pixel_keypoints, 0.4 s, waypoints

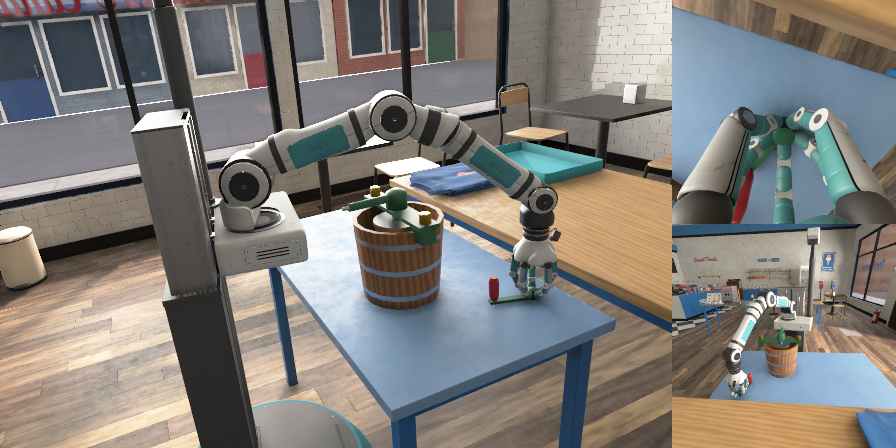R 503 169 1253, 10 93 37, -26 38 -89, 19, tips 0 -17 145, 17 -5 146, 11 14 146, -10 14 146, -17 -5 146. Base. Camera 1412, -10 -92 -37

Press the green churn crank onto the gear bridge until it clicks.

R698494479695557475696564485t500515491i477508485m486482485r514481485l524505484 B500500500
